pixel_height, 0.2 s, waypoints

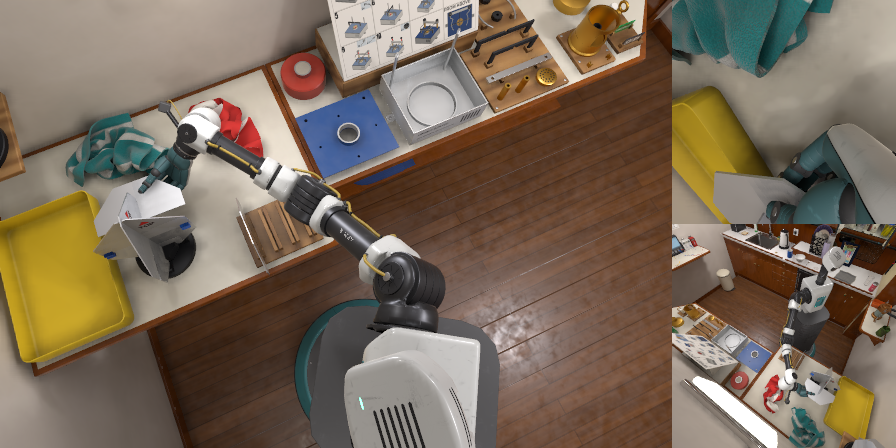R -468 1012 380, -65 -8 -75, -18 98 5, 0, tips 16 41 124, 20 53 125, 5 51 124, -12 49 121, -27 50 109. Base. Camera 1133, 0 96 28, 100 0 0

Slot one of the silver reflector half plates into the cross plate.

R143191121500500500500t497526487i500481491m500495498r500498499l500500500 B500500500
